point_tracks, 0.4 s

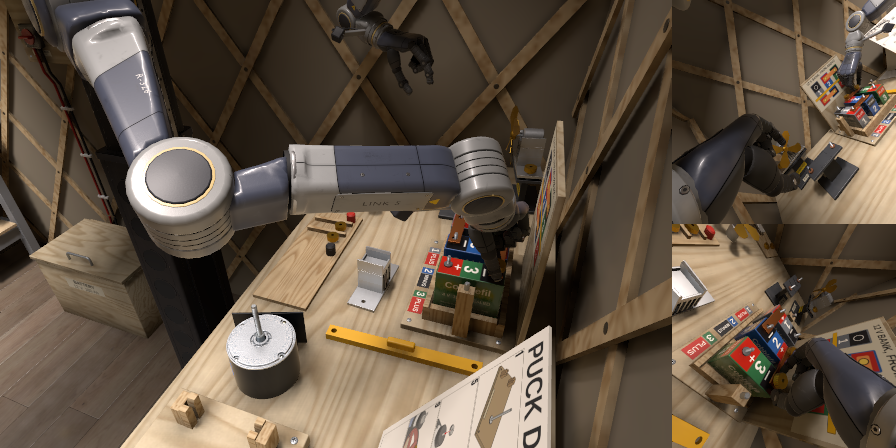R 242 60 668, 34 82 45, 29 -55 78, 15, tips 15 26 124, 15 69 125, 6 43 74, -10 40 66, -22 39 60. L 183 -311 978, 41 90 17, -56 10 82, 31, tips 15 -15 125, 15 -78 125, 6 -43 74, -10 -41 66, -22 -39 59. Base. Camera 574, -5 -82 -57
0: (479.9, 194.7, 0.614)
1: (495.1, 269.7, 0.654)
2: (495.3, 255.4, 0.681)
3: (0.015, 0.026, 0.124)
4: (0.015, 0.069, 0.125)
5: (0.006, 0.043, 0.074)
6: (-0.010, 0.040, 0.066)
7: (-0.022, 0.039, 0.060)
10: (396.7, 29.9, 0.958)
11: (409.4, 86.6, 0.999)
12: (425.8, 78.4, 0.957)
13: (0.015, -0.015, 0.125)
14: (0.015, -0.078, 0.125)
15: (0.006, -0.043, 0.074)
16: (-0.010, -0.041, 0.066)
17: (-0.022, -0.039, 0.059)
base: (0.000, 0.000, 0.000)

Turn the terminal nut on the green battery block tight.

0: (480.3, 196.4, 0.608)
1: (497.4, 269.0, 0.654)
2: (493.2, 254.1, 0.683)
3: (0.016, 0.027, 0.124)
4: (0.015, 0.068, 0.125)
7: (-0.021, 0.039, 0.060)
10: (396.5, 29.9, 0.958)
11: (409.3, 86.6, 0.999)
12: (425.6, 78.3, 0.957)
15: (0.006, -0.044, 0.074)
16: (-0.010, -0.041, 0.065)
17: (-0.021, -0.039, 0.059)
